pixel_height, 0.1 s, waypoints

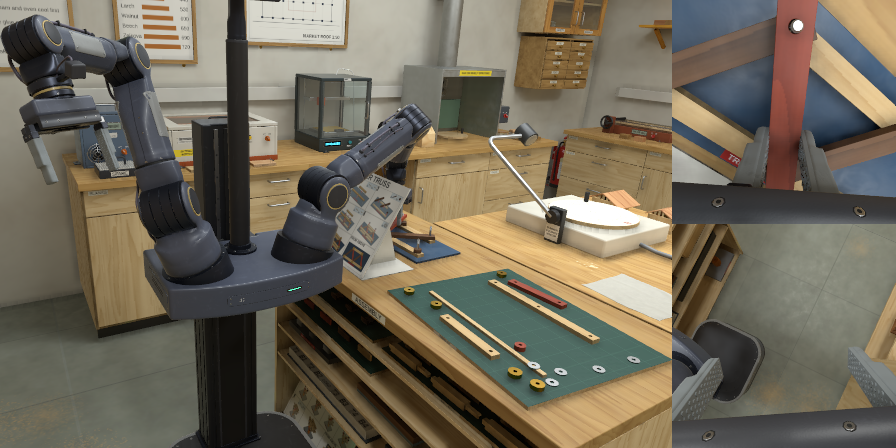R -421 234 892, 36 91 -20, -48 0 -88, 110. L 234 613 1804, 5 100 -2, 90 -5 -43, 25. Base. Camera 675, 1 33 94, 100 -4 0

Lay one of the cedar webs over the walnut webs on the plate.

R082169441500501500500 L393220062500501501488 B499500500
